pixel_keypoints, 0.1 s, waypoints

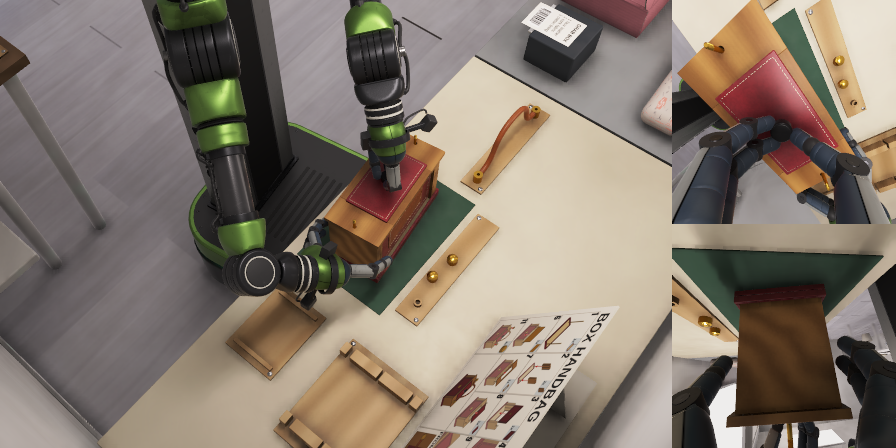R 30 37 1325, 45 -31 84, -85 -44 29, 114, tips 0 -66 145, 12 65 146, -12 65 147. L 86 -82 1299, 4 51 86, 26 83 -50, 11, tips 0 14 144, 12 -18 147, -12 -10 145. Base. Camera 2039, -4 -50 -86

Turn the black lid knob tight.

R476575481544565482476511483t500500500i500500500m500500500 L550365501551435503548420499t500490496i500518493m500498501 B500501500
